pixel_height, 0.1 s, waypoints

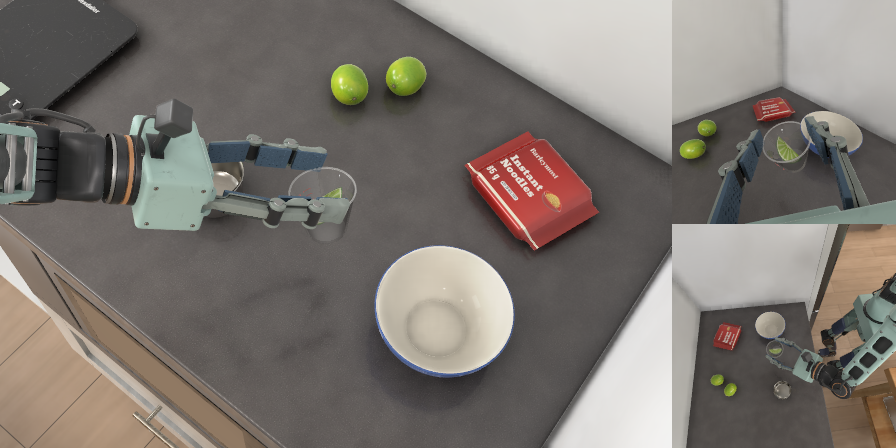R 11 692 429, 91 37 18, 28 -25 -93, 65. Camera 857, 4 87 48, 100 -5 0

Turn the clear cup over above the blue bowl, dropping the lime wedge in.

R367212162475505493495
